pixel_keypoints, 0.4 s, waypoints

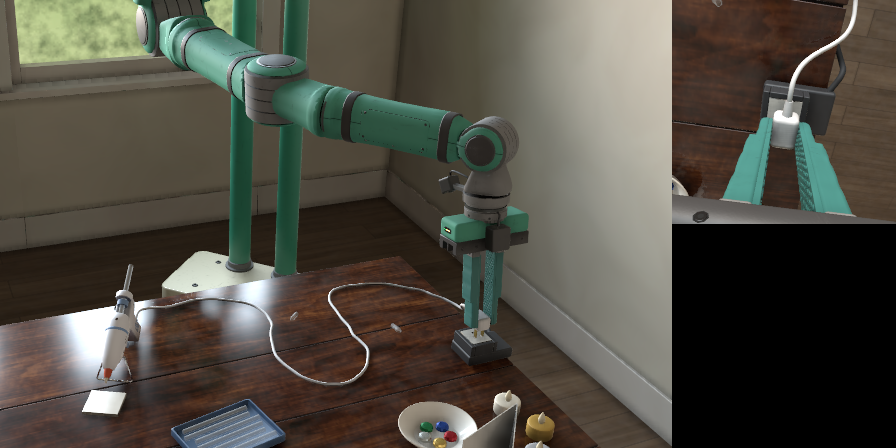R 224 144 1484, 0 95 32, 90 -14 41, 23. Camera 1758, 6 -89 -45

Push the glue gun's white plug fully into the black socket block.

R645543505636652508647649502
